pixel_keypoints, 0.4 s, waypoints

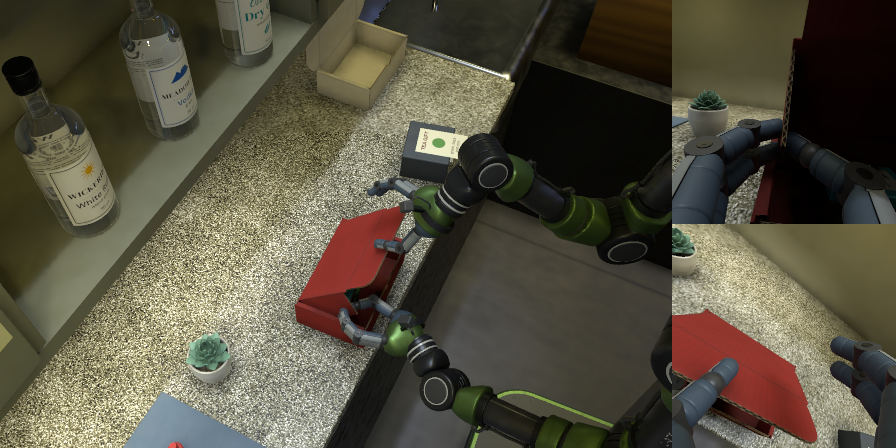R 81 -12 1266, -74 8 66, -5 -100 6, 78, tips 0 -48 145, 12 47 147, -12 47 147. L 21 170 1331, -92 -35 15, 38 -77 51, 0, tips 0 6 142, 12 -7 143, -12 -8 145. Base. Camera 1287, 0 -58 -82

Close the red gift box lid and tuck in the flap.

R594497525551556528543476535t500500500i500501500m500500500 L567664501512623501508636501t500478487i500522488m500518491 B500500500
